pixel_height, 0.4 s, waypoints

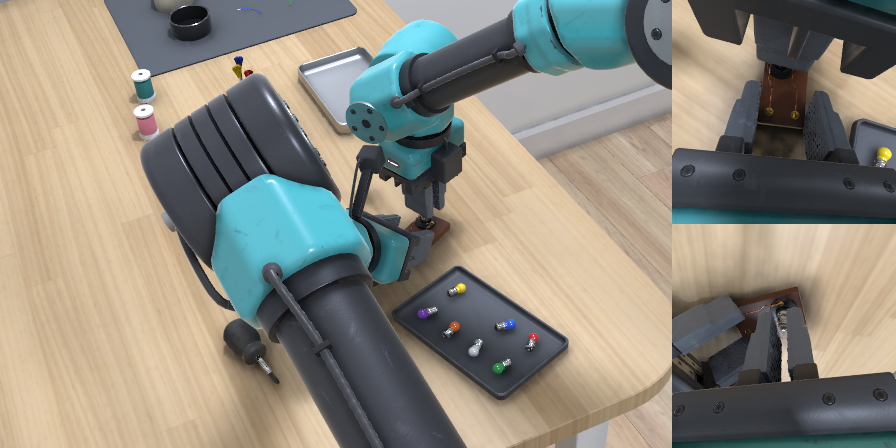R 28 825 950, 0 100 0, 71 0 71, 10. L 2 851 911, 54 53 65, 77 0 -64, 39. Camera 873, -6 67 74, 100 9 0

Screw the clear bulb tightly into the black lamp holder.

R424198048500536500497 L404237023500500500492
